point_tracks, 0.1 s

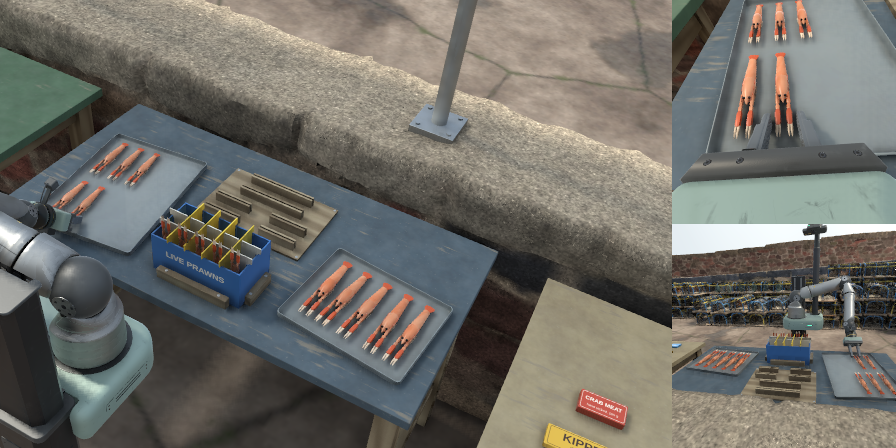R -706 -19 1971, 18 0 98, 94 30 -17, 36. Base. Camera 1401, 11 -74 -67
0: (43.9, 215.3, 1.853)
1: (60.4, 212.9, 1.976)
2: (78.7, 219.1, 1.967)
base: (0.000, 0.000, 0.000)

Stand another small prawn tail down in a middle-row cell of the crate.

0: (43.9, 215.3, 1.853)
1: (60.8, 213.1, 1.976)
2: (78.3, 219.0, 1.967)
